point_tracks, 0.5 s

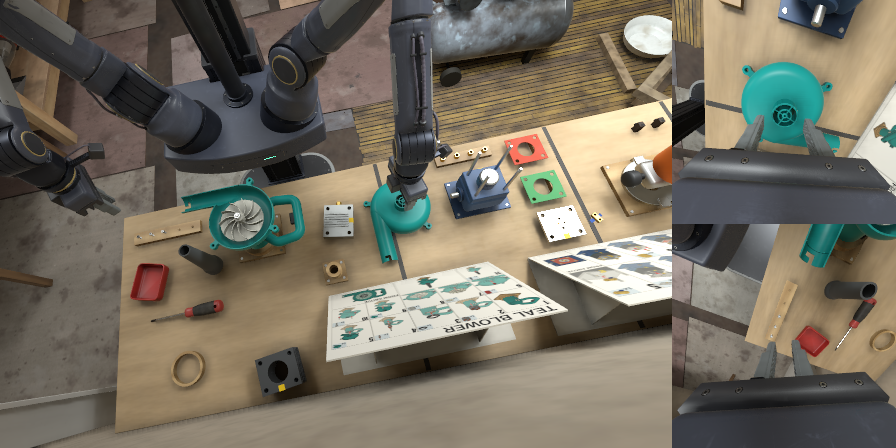R -511 -43 763, 10 34 93, 61 72 -33, 22. L 172 -72 861, 9 35 93, 35 87 -36, 56. Base. Camera 888, -10 -34 -93
0: (64.3, 179.6, 0.651)
1: (105.9, 197.8, 0.770)
2: (113.0, 210.6, 0.756)
10: (407.3, 171.7, 0.749)
11: (408.5, 207.4, 0.847)
12: (395.9, 182.5, 0.875)
base: (0.000, 0.000, 0.000)

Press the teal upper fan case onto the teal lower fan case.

0: (64.7, 180.1, 0.651)
1: (106.2, 198.2, 0.770)
2: (113.4, 211.0, 0.757)
10: (407.6, 172.5, 0.752)
11: (409.1, 208.0, 0.850)
12: (396.5, 183.1, 0.878)
